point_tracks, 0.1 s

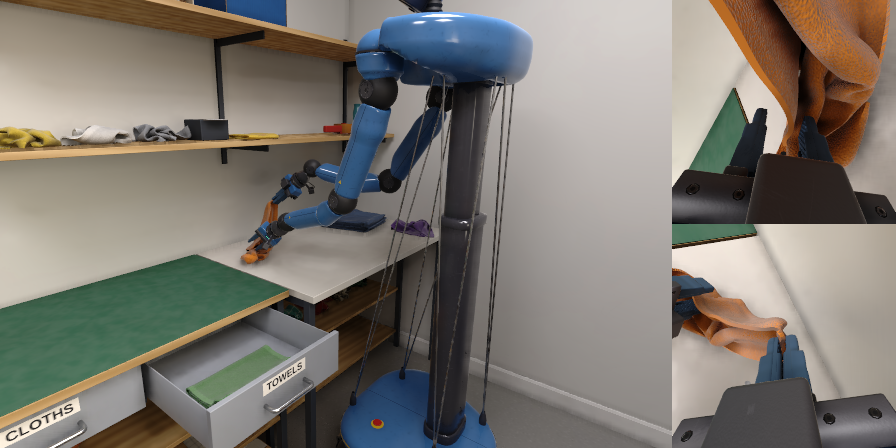R -258 -103 1750, -72 56 40, -35 -80 49, 6. L -341 82 1704, -69 40 60, 62 75 21, 35. Base. Camera 1383, 1 -97 -25
0: (294.3, 182.4, 1.702)
1: (276.2, 201.5, 1.743)
2: (274.5, 196.9, 1.756)
10: (271.0, 231.5, 1.631)
11: (258.5, 247.4, 1.709)
12: (249.7, 237.7, 1.698)
base: (0.000, 0.000, 0.000)

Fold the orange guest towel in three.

0: (294.3, 182.4, 1.702)
1: (276.2, 201.6, 1.743)
2: (274.5, 196.8, 1.756)
10: (269.2, 231.8, 1.636)
11: (256.8, 247.7, 1.714)
12: (248.1, 238.0, 1.702)
